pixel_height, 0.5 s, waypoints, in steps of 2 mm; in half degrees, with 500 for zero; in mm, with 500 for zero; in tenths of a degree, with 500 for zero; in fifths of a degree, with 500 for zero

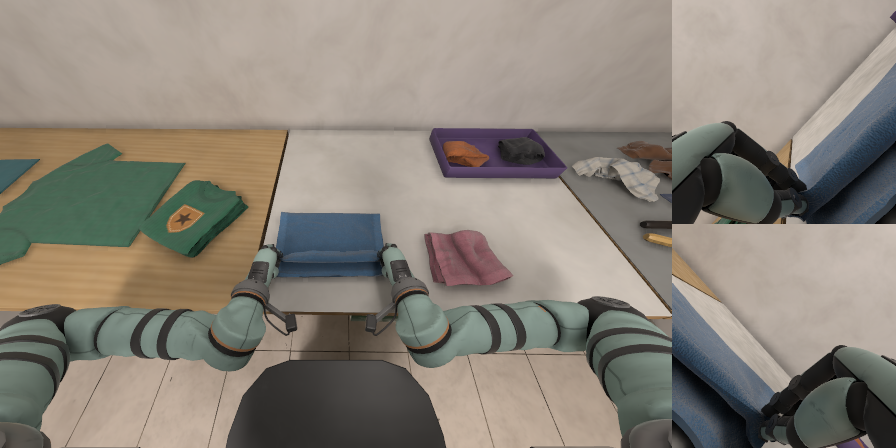R 109 469 242, -6 83 56, -8 -56 82, 0, tips 12 32 105, 19 43 106, 3 41 106. L -135 468 240, 2 83 56, -3 56 -82, 0, tips 13 -33 105, 18 -44 106, 3 -41 105. Base. Head 0 45. Camera 1328, 0 81 58, 100 0 0

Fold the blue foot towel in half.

R382259426501500500500t506543472i494470480m502486491 L277260427501500500501t507459472i496529482m501515490 B500500500 E500500
